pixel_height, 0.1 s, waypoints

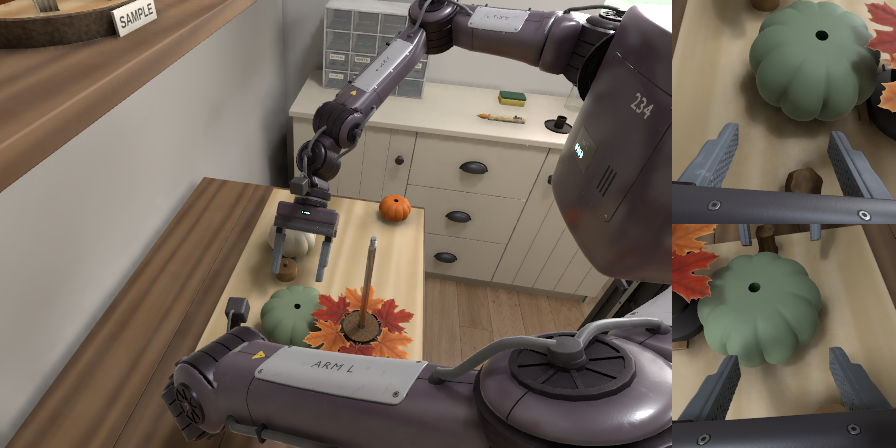R -44 561 510, -15 71 -69, -98 0 21, 73. L -86 577 343, 16 73 66, 97 0 -23, 73. Camera 649, 3 66 75, 100 -5 0

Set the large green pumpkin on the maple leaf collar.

R305274079500498500500 L270357062503502500500
